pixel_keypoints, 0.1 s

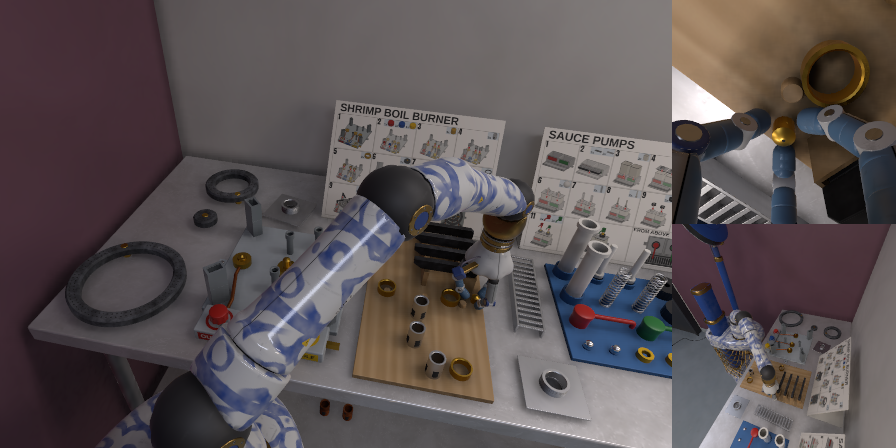R 297 154 913, -5 78 62, -6 -62 78, 23, tips 0 -19 146, 17 10 147, -17 10 147. Base. Camera 701, 6 -78 -62

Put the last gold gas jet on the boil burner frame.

R653544500640615504636598496t500504501i495497500m505497500 B500500500
